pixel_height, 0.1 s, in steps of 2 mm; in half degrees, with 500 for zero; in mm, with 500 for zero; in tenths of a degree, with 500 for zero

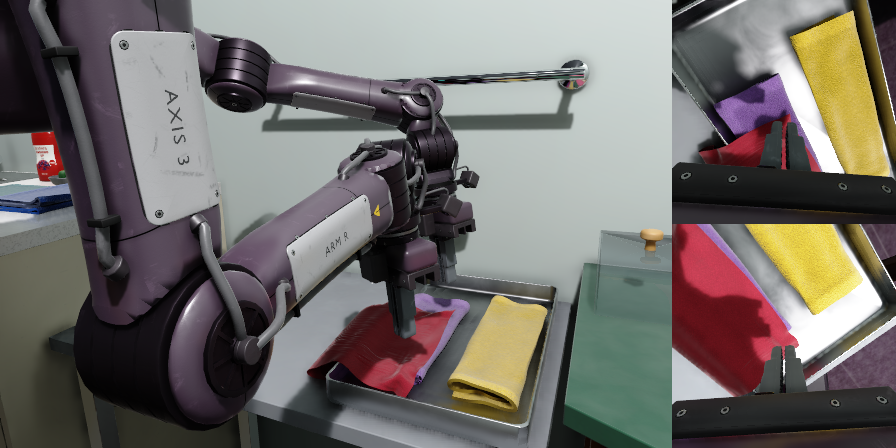R 77 292 598, 10 99 1, 48 -4 -88, 2. L 172 292 782, 13 99 -6, 52 -12 -85, 4. Base. Camera 1104, -1 25 97, 100 4 0

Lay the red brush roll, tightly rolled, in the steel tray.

R397322406496485501505 L442272406498486502503 B500500500
